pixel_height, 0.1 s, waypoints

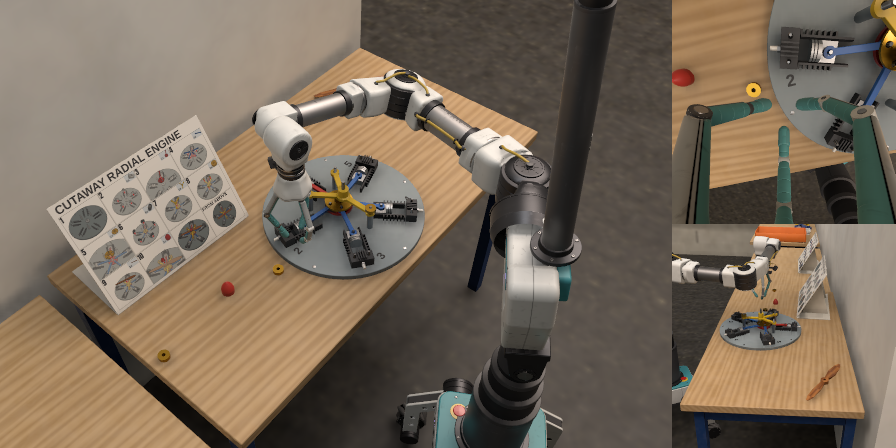R -100 1230 1038, 1 100 0, 100 -1 10, 35, tips 0 -24 200, 21 12 199, -21 12 199. Base. Camera 1346, 0 76 65, 100 1 0

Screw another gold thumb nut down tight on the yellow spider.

R284243094500456501501t500500500i500500500m500500500
